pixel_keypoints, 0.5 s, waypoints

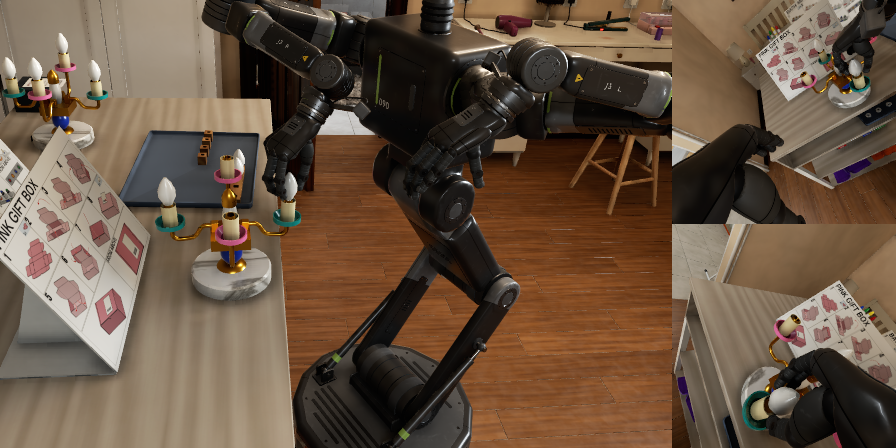R -89 -70 1229, -9 85 53, -72 31 -62, 31, tips 15 24 125, 25 70 126, 7 70 126, -10 43 56, -22 42 51. L 172 -64 1017, -6 85 52, 97 -7 22, 96, tips 15 12 123, 21 -106 124, 4 -106 125, -13 -107 122, -28 -104 102. Base. Camera 1652, 5 -85 -52

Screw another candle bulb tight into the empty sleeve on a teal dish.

R456357500452433506454454493t500498499i499502500m500501500r500498506l501498505 L618332500 B500500500
